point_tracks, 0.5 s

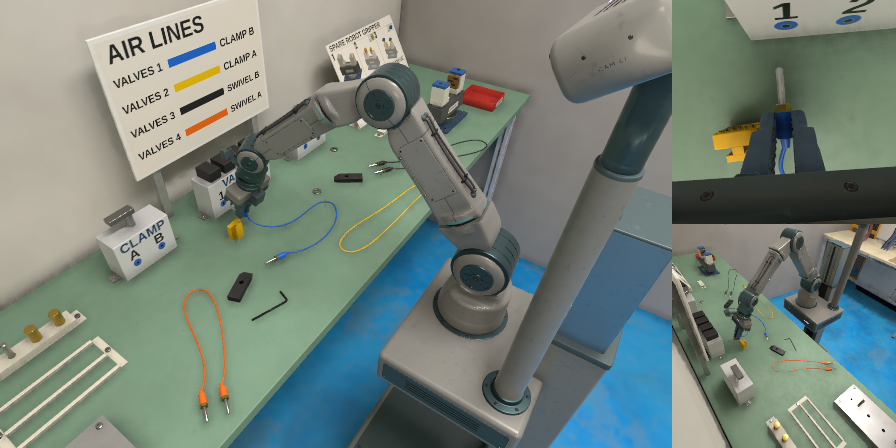R -247 -35 1183, -29 56 78, 58 -54 61, 13. Base. Camera 810, 0 -75 -66
0: (247.9, 181.3, 1.089)
1: (237.1, 213.1, 1.173)
2: (245.8, 206.7, 1.193)
base: (0.000, 0.000, 0.000)

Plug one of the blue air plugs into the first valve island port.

0: (247.9, 181.3, 1.089)
1: (238.8, 211.9, 1.177)
2: (244.2, 207.9, 1.189)
